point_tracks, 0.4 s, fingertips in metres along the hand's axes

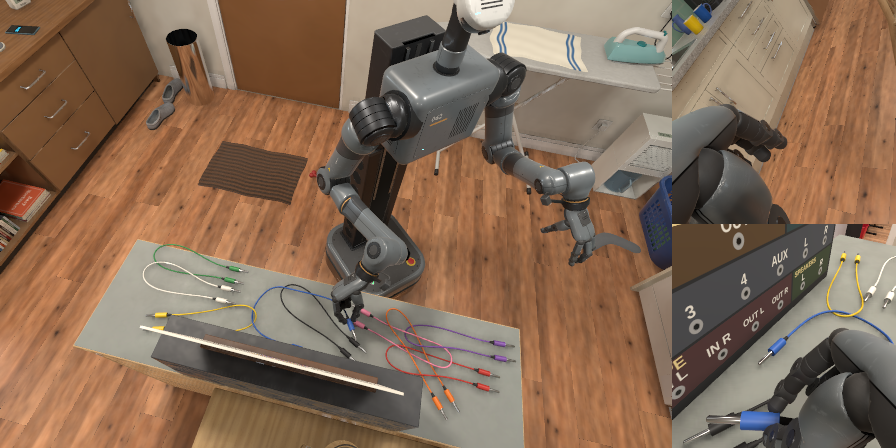R 35 260 1001, 11 89 44, -99 9 5, 1, tips 17 34 123, 25 59 124, 6 45 63, -14 43 56. L 665 63 1070, -5 52 85, -50 -75 43, 96, tips 17 13 122, 29 -106 123, 6 -107 125, -18 -107 121. Base. Camera 1076, 5 -52 -85
0: (343.5, 281.0, 0.948)
1: (351.3, 316.2, 1.001)
2: (343.8, 316.8, 1.002)
3 thumb: (0.017, 0.034, 0.123)
4 index: (0.025, 0.059, 0.124)
5 middle: (0.006, 0.045, 0.063)
6 ring: (-0.014, 0.043, 0.056)
10: (584.5, 222.9, 0.968)
11: (544.1, 229.3, 1.095)
12: (574.2, 259.5, 1.045)
13 thumb: (0.017, 0.013, 0.122)
14 index: (0.029, -0.106, 0.123)
15 middle: (0.006, -0.107, 0.125)
16 ring: (-0.018, -0.107, 0.121)
base: (0.000, 0.000, 0.000)

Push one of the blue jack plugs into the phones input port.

0: (365.6, 285.5, 0.955)
1: (367.1, 321.8, 1.004)
2: (359.9, 320.8, 1.007)
3 thumb: (0.020, 0.042, 0.121)
4 index: (0.023, 0.051, 0.121)
5 middle: (0.006, 0.045, 0.064)
6 ring: (-0.013, 0.042, 0.056)
10: (584.6, 222.9, 0.968)
11: (544.2, 229.3, 1.095)
12: (574.3, 259.6, 1.045)
